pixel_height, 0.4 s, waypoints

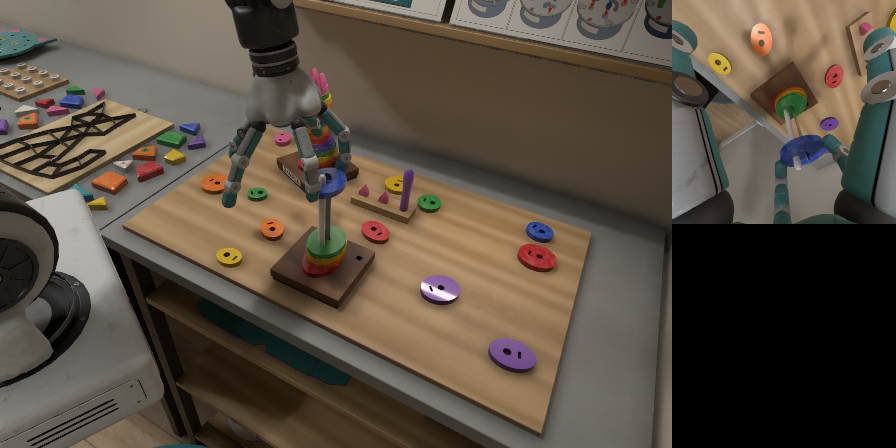R -42 383 564, 17 98 -11, 85 -20 -49, 143, tips 0 -118 127, 110 -36 131, 39 45 148, -39 46 148, -110 -36 131. Base. Camera 570, 2 65 76, 100 -3 0

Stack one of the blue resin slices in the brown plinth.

R299210116501499502485t500500500i502499498m485496499r515496499l498499498 B500500500
